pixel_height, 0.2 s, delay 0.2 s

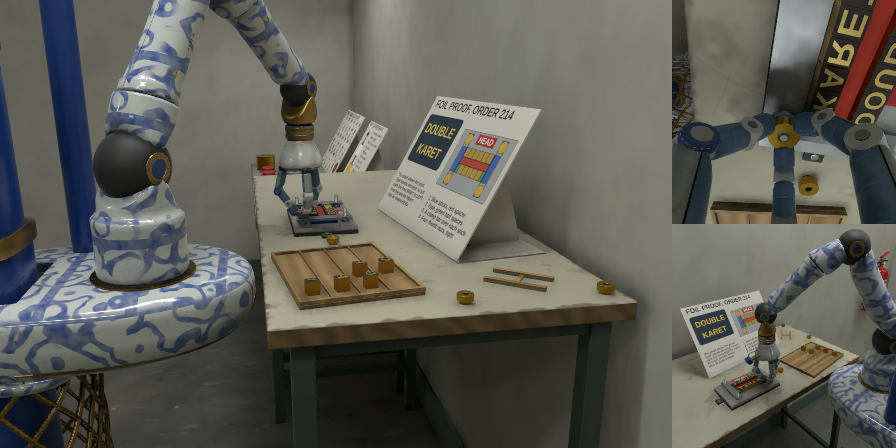R -77 311 1255, 0 100 -1, 98 0 -19, 18, tips 0 -16 146, 14 8 145, -16 9 147. Base. Camera 359, 0 26 96, 100 2 0

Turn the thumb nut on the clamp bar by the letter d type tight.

R301209047500498500485t500522487i468494481m527478478 B500500500
